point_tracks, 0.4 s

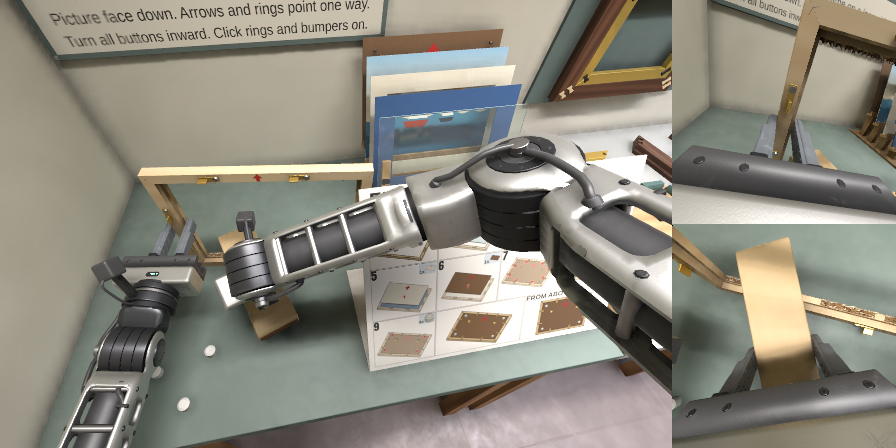R -140 110 554, -21 27 94, 87 -39 31, 71. L -270 6 529, -2 -77 63, 100 -2 1, 21. Base. Head 5 50. Camera 532, 0 -64 -77
0: (255.8, 276.4, 0.441)
1: (233.9, 295.1, 0.540)
2: (281.2, 272.3, 0.568)
10: (155.8, 289.3, 0.453)
11: (192.0, 226.3, 0.529)
12: (168.1, 226.7, 0.529)
base: (0.000, 0.000, 0.000)
head: (0.087, 0.871)

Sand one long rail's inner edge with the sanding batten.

0: (259.9, 284.6, 0.433)
1: (239.6, 301.4, 0.533)
2: (282.4, 280.6, 0.558)
10: (156.2, 289.7, 0.454)
11: (186.3, 227.0, 0.530)
12: (174.7, 227.2, 0.530)
